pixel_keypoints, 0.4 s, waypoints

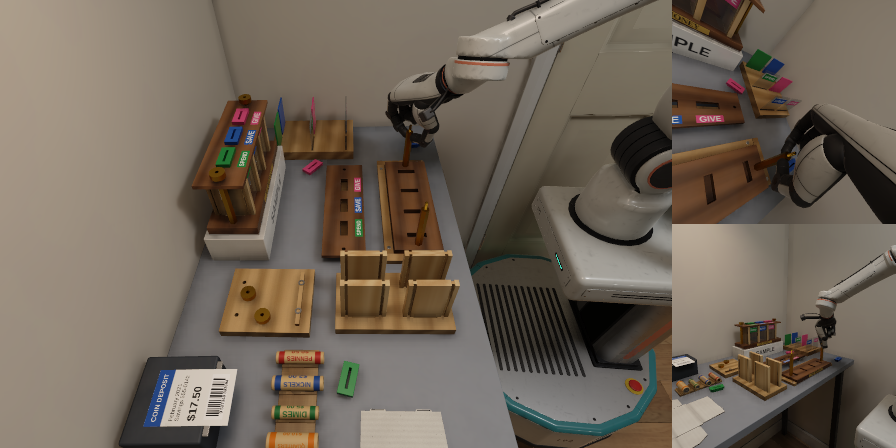R 178 -206 890, 14 53 84, -63 -60 49, 0, tips 25 51 154, 26 80 156, 9 64 89, -14 61 79, -31 60 72. Base. Camera 620, -3 -68 -73

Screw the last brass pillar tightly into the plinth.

R568306510574376495574368498t501516491i503483490m500499500r500500500l501500500 B500500500
